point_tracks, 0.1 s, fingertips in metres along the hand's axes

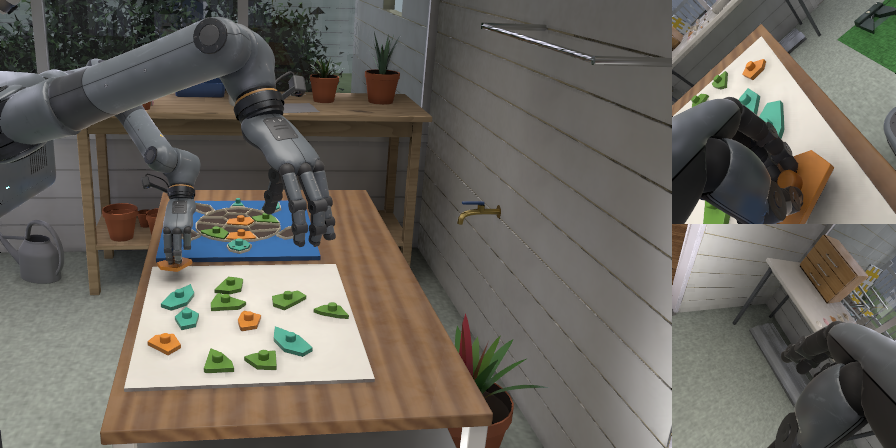R -55 -8 961, -5 94 35, 62 30 -73, 96, tips 17 -13 122, 29 106 123, 6 107 125, -18 107 121. L -385 76 1744, -4 94 35, -13 -35 93, 11, tips 17 -33 123, 25 -62 124, 6 -60 124, -13 -41 58. Base. Camera 1560, 4 -94 -35
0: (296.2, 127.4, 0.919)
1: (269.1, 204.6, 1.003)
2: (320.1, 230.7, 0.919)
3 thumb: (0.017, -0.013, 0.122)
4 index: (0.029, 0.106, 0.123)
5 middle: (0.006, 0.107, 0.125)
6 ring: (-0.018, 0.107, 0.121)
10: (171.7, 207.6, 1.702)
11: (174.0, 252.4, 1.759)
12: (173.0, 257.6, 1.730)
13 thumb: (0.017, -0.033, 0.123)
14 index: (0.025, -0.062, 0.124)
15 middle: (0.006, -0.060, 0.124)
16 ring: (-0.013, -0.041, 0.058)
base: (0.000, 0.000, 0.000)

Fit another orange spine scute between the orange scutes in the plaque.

0: (296.2, 127.1, 0.919)
1: (269.2, 204.3, 1.003)
2: (320.2, 230.4, 0.919)
4 index: (0.029, 0.106, 0.124)
10: (171.8, 207.6, 1.703)
11: (173.9, 253.4, 1.754)
12: (173.2, 256.7, 1.735)
13 thumb: (0.019, -0.049, 0.117)
14 index: (0.024, -0.053, 0.121)
15 middle: (0.006, -0.054, 0.121)
16 ring: (-0.013, -0.042, 0.056)
